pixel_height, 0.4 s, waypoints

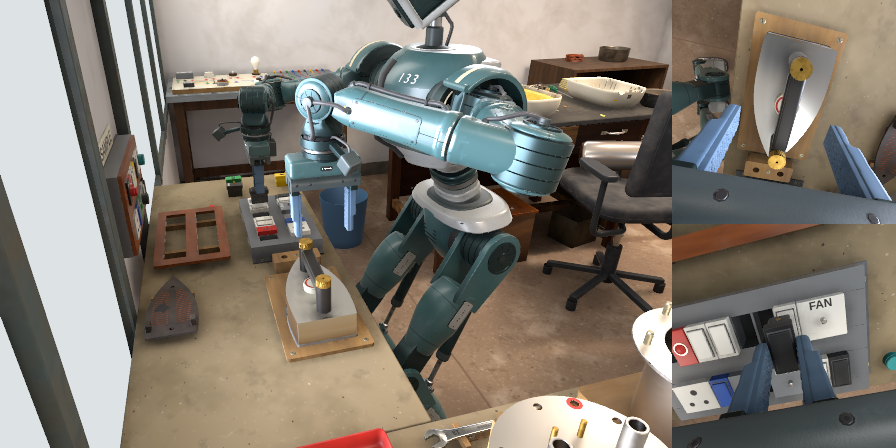R -191 457 1125, -2 100 0, -28 -1 96, 23. L -22 365 726, 0 100 0, -96 0 -26, 75. Base. Camera 560, 0 45 89, 100 0 0

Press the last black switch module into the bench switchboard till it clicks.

R259189099500501500492 L323224195500499499500 B499500500
